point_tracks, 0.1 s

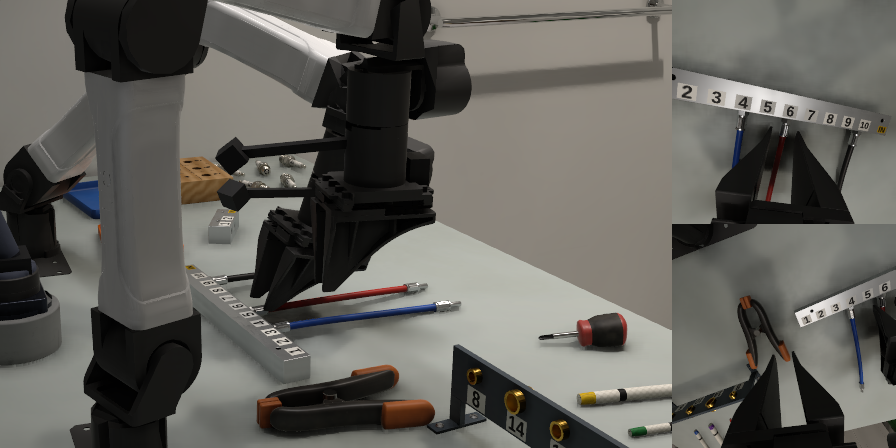R -10 48 1045, -4 96 29, -30 -29 91, 21. L -79 78 1232, -31 92 25, -50 -38 78, 30. Camera 1278, 2 -95 -30
0: (328.9, 149.2, 1.010)
1: (331.0, 282.0, 1.027)
2: (318.3, 267.4, 1.064)
10: (296.0, 192.9, 1.201)
11: (253.5, 284.0, 1.251)
12: (273.8, 303.7, 1.212)

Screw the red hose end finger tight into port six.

0: (328.7, 149.2, 1.010)
1: (330.7, 281.9, 1.027)
2: (318.0, 267.3, 1.064)
10: (294.7, 200.0, 1.203)
11: (252.3, 290.7, 1.253)
12: (272.5, 310.6, 1.214)
